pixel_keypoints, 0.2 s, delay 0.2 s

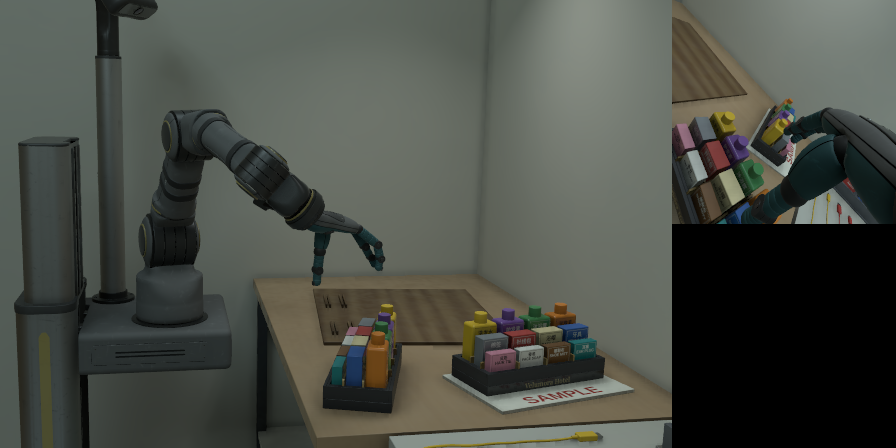R 16 73 1264, 16 94 31, 92 -25 30, 81, tips 13 -11 103, 18 89 104, 3 90 105. Base. Camera 470, 2 -99 -16

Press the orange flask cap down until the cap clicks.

done
